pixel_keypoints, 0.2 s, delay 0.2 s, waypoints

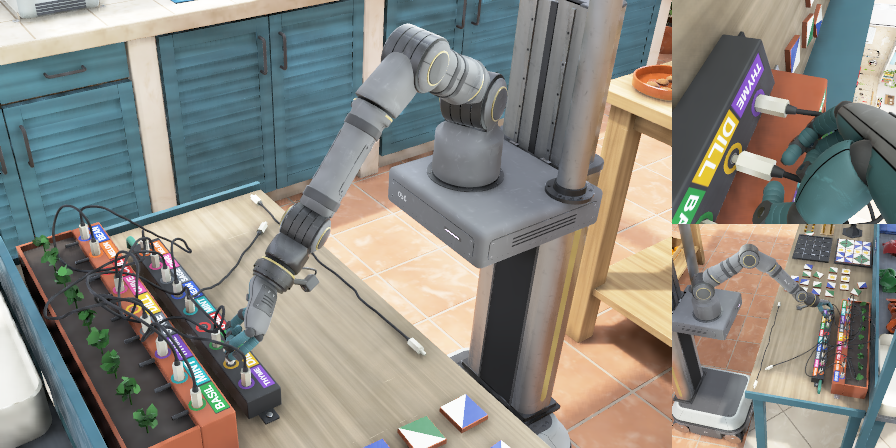R -167 184 1134, -73 60 32, 8 55 -83, 9, tips 14 24 91, 14 55 92, 6 37 62. Base. Camera 841, 0 -84 -54

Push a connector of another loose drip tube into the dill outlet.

R444614499388674497387690501t500504500i500496500m500500500 B500499500
